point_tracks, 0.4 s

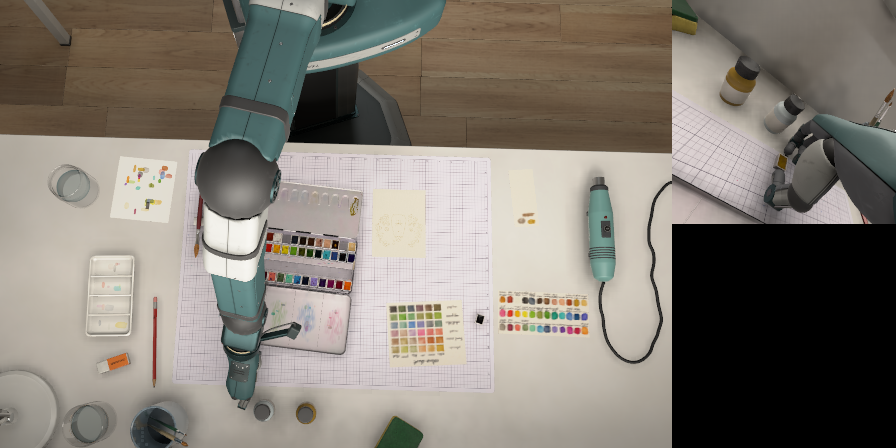R -164 297 1235, 1 19 98, -25 95 -18, 16, tips 17 25 107, 17 69 108, 6 44 74. Camera 2021, 0 -19 -98
0: (241.0, 378.9, 1.117)
1: (252.9, 366.6, 1.238)
2: (247.9, 384.9, 1.232)
3: (0.017, 0.025, 0.107)
4: (0.017, 0.069, 0.108)
5: (0.006, 0.044, 0.074)

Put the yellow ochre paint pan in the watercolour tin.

0: (241.7, 379.1, 1.118)
1: (253.2, 368.4, 1.238)
2: (249.0, 383.6, 1.233)
3: (0.017, 0.029, 0.107)
4: (0.017, 0.064, 0.108)
5: (0.006, 0.043, 0.075)
